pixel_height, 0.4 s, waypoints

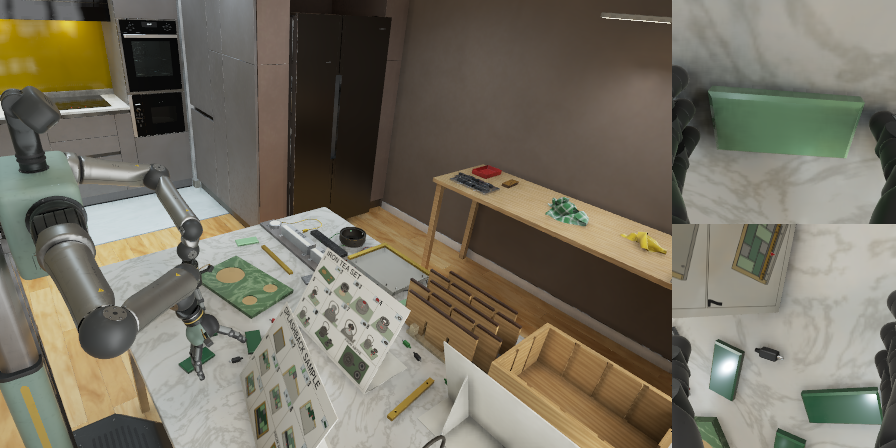R -273 951 918, 40 91 3, -74 35 -58, 126, tips 0 -75 145, 23 74 147, 0 74 147, -23 74 147. L -470 1061 1282, -2 100 1, 70 2 -72, 121, tips 0 70 145, 23 -69 147, 0 -69 147, -23 -69 147. Base. Camera 1080, 3 47 88, 100 -7 0

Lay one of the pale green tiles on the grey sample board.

R220354130t500500500i500500500m500500500r500500500 L192301017500500500501t500500500i500499500m500499500r500499500 B500500500
